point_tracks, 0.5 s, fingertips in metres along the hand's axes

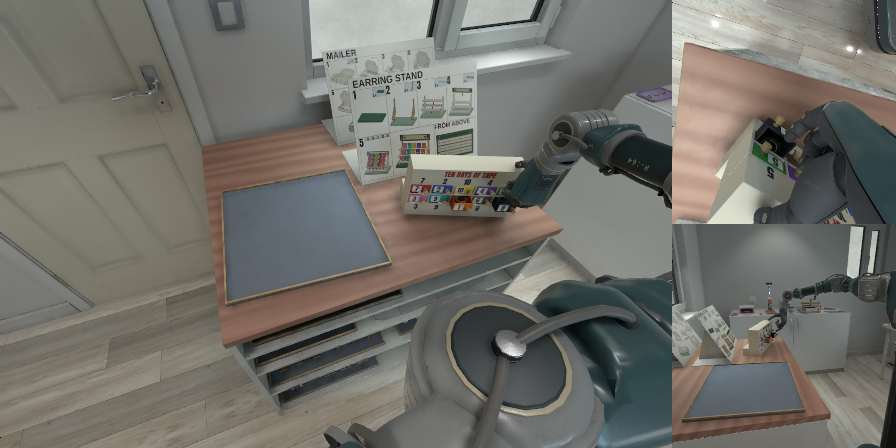R 437 -96 716, 4 -22 97, -3 97 22, 50, tips 15 2 124, 15 91 126, 7 43 74, -10 40 66, -21 39 60. Base. Head -50 48. Camera 1424, 0 -67 -74
0: (548.9, 188.6, 0.599)
1: (518.3, 168.4, 0.708)
2: (513.6, 197.7, 0.724)
3 thumb: (0.015, 0.002, 0.124)
4 index: (0.015, 0.091, 0.126)
5 middle: (0.007, 0.043, 0.074)
6 ring: (-0.010, 0.040, 0.066)
7 little: (-0.021, 0.039, 0.060)
base: (0.000, 0.000, 0.000)
head: (-0.872, 0.833)

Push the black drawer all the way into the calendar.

0: (546.8, 192.4, 0.605)
1: (517.3, 169.6, 0.712)
2: (512.1, 201.1, 0.730)
3 thumb: (0.015, -0.002, 0.124)
4 index: (0.015, 0.096, 0.125)
